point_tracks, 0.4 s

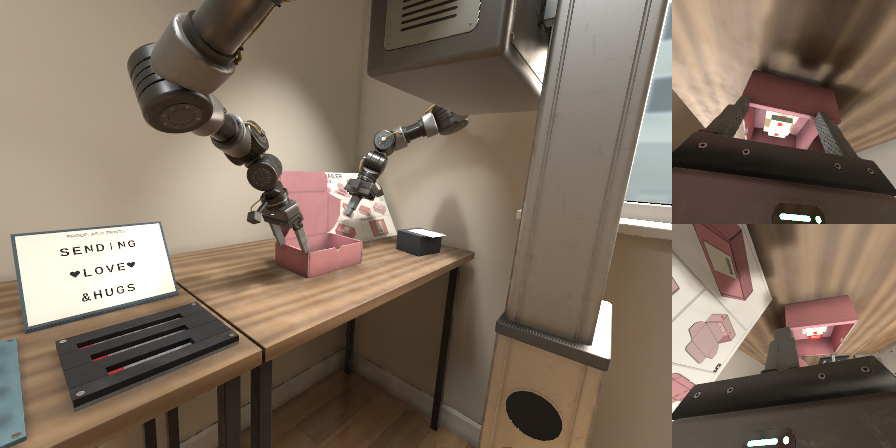R 44 -40 1094, -47 87 -17, 71 26 -65, 0. L -117 54 835, 25 85 47, -72 -16 67, 92. Base. Camera 299, 5 -98 -19
0: (363.2, 182.8, 1.115)
1: (345.6, 210.9, 1.101)
2: (349.8, 212.3, 1.088)
10: (276.6, 203.7, 0.779)
11: (279.0, 239.0, 0.872)
12: (305.2, 247.6, 0.797)
base: (0.000, 0.000, 0.000)

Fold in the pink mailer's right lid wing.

0: (352.8, 182.4, 1.132)
1: (333.7, 209.1, 1.117)
2: (337.8, 210.6, 1.103)
10: (276.0, 209.8, 0.779)
11: (278.4, 244.3, 0.873)
12: (304.5, 253.4, 0.798)
